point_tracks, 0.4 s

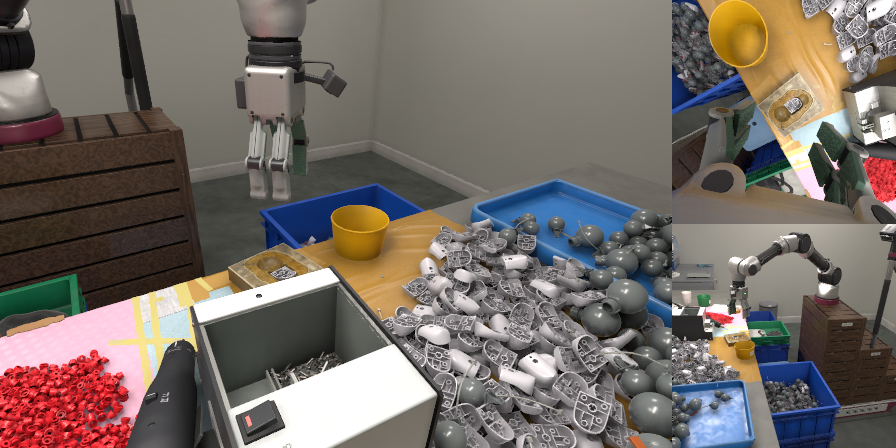R -76 -65 547, -2 88 48, -18 47 -86, 80. Camera 1131, 3 -87 -48
0: (275.9, 85.9, 0.489)
1: (290.1, 163.8, 0.590)
2: (268.5, 190.4, 0.504)

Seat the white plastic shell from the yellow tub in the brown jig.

0: (276.4, 83.6, 0.488)
1: (290.4, 161.9, 0.589)
2: (268.8, 188.3, 0.503)
